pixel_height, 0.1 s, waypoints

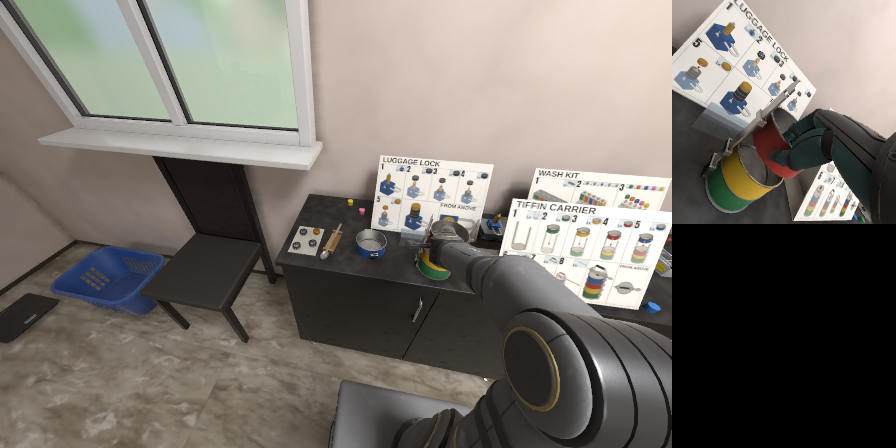R 312 494 463, 18 94 31, 53 -35 77, 0, tips 14 34 105, 17 47 105, 4 44 104. Base. Head 10 42. Camera 654, 0 66 75, 100 0 0

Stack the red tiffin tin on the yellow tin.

R436250132500500501500t501515494i500494498m500493496 B500501500 E500500
